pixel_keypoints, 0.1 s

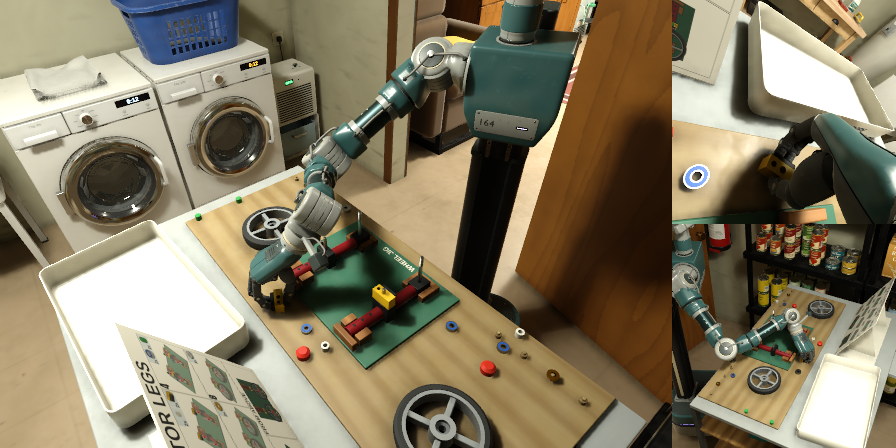R -123 154 884, 5 76 64, -98 17 -13, 21, tips 15 27 124, 23 64 125, 6 63 125, -10 40 61, -21 39 55. Base. Camera 703, -5 -77 -64

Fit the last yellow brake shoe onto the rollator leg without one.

R431545498445606496432610498t501513496i499493498m500492497r500500497l500500498
